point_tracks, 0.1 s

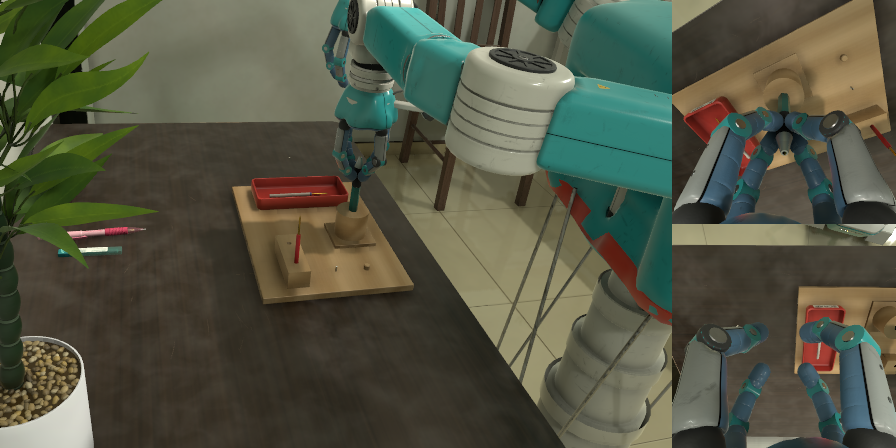R 26 -242 1019, -10 84 53, -48 42 -77, 39, tips 0 -26 124, 26 0 123, 0 26 123, -27 0 123. L 32 -76 886, -11 85 52, 58 48 -66, 8, tips 0 11 122, 10 0 123, 0 -10 122, -10 0 123. Base. Camera 516, 10 -85 -52
0: (359.8, -0.9, 0.956)
1: (359.3, 70.7, 1.041)
2: (342.5, 79.3, 0.996)
3: (0.000, -0.026, 0.124)
4: (0.026, 0.000, 0.123)
5: (0.000, 0.026, 0.123)
6: (-0.027, 0.000, 0.123)
10: (368.9, 88.7, 0.823)
11: (363.4, 173.6, 0.877)
12: (351.8, 165.4, 0.895)
13: (0.000, 0.011, 0.122)
14: (0.010, 0.000, 0.123)
15: (0.000, -0.010, 0.122)
16: (-0.010, 0.000, 0.123)
base: (0.000, 0.000, 0.000)

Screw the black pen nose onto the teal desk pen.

0: (359.9, -1.0, 0.955)
1: (359.4, 70.6, 1.041)
2: (342.5, 79.3, 0.996)
5: (0.000, 0.027, 0.124)
10: (369.2, 88.3, 0.823)
11: (362.4, 172.0, 0.880)
12: (353.4, 166.2, 0.892)
13: (0.000, 0.009, 0.121)
14: (0.007, 0.000, 0.122)
15: (0.000, -0.007, 0.121)
16: (-0.007, 0.000, 0.122)
